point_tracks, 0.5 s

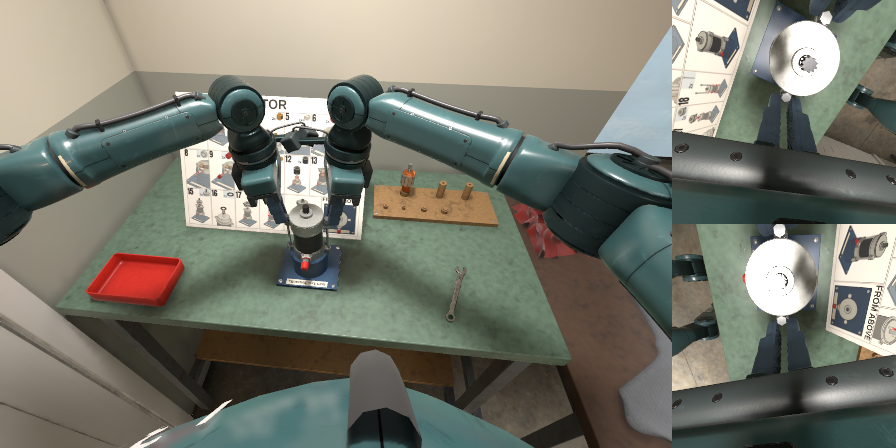R -5 -15 563, -15 71 69, -10 -71 70, 9. L -102 -19 567, 15 67 72, 11 72 -69, 9. Base. Head 6 46. Camera 1397, 0 -70 -72
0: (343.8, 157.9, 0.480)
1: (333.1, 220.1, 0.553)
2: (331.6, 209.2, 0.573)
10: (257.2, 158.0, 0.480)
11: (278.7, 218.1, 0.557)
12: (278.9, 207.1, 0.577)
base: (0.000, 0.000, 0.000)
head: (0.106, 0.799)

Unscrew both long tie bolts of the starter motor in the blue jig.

0: (342.9, 161.1, 0.474)
1: (329.3, 224.3, 0.546)
2: (333.9, 207.5, 0.576)
10: (258.4, 154.4, 0.487)
11: (275.6, 219.5, 0.555)
12: (283.0, 203.3, 0.585)
head: (0.105, 0.796)
